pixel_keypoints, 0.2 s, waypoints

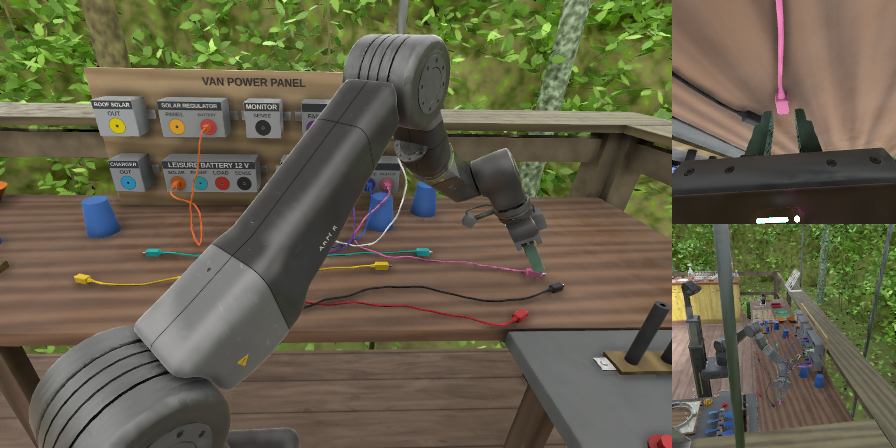R 426 81 751, 50 82 29, 22 -44 87, 24. Base. Camera 443, 2 -89 -46

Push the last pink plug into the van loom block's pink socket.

R676493508699570507693554507 B500500500
